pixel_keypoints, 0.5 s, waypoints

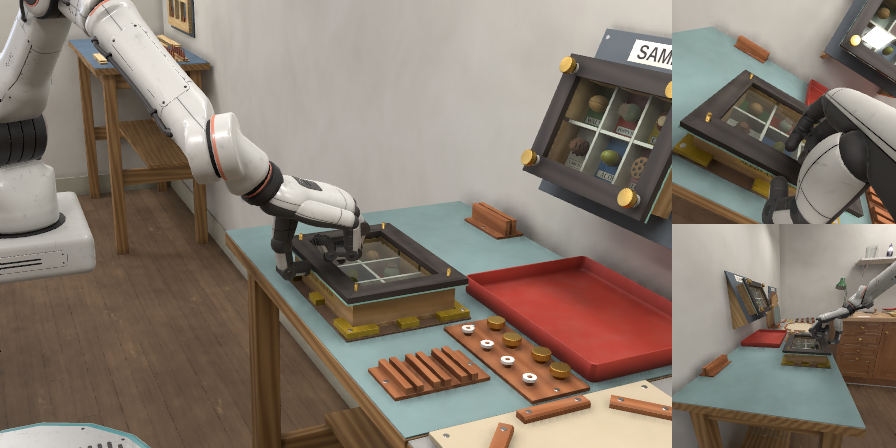R -18 71 1292, 11 85 51, 91 -29 29, 23, tips 24 35 155, 24 98 156, 9 62 105, -14 58 93, -31 56 84. Base. Camera 555, 1 -94 -33

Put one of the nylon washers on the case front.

R480421507476529505501517505t500500500i501500500m500500500r500499501l501499501 B500500500
